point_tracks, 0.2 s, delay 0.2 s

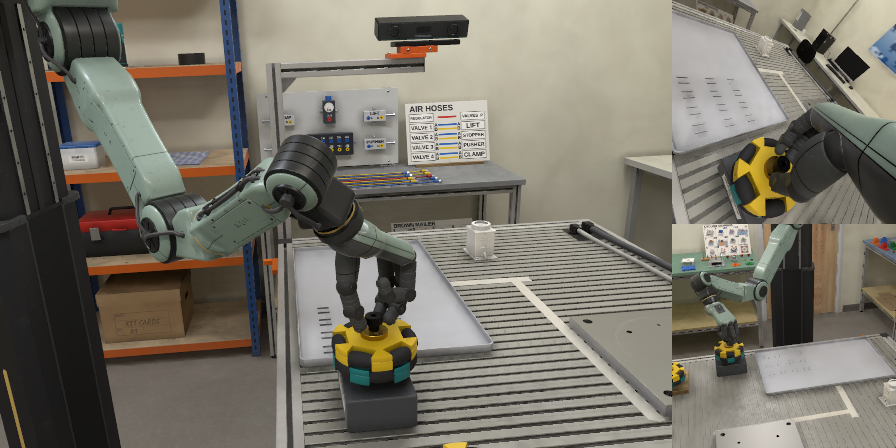R 52 130 795, 4 95 30, 78 -21 58, 27, tips 19 33 148, 31 79 150, 8 79 150, -13 48 80. Base. Camera 517, -4 -95 -30
0: (370.1, 234.5, 0.759)
1: (359.1, 319.0, 0.781)
2: (383.6, 308.9, 0.809)
3: (0.019, 0.033, 0.148)
4: (0.031, 0.079, 0.150)
5: (0.008, 0.079, 0.150)
6: (-0.013, 0.048, 0.080)
base: (0.000, 0.000, 0.000)

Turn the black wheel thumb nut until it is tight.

0: (370.4, 234.9, 0.758)
1: (361.9, 318.0, 0.785)
2: (381.5, 310.3, 0.805)
3: (0.019, 0.038, 0.148)
4: (0.031, 0.072, 0.150)
5: (0.008, 0.074, 0.150)
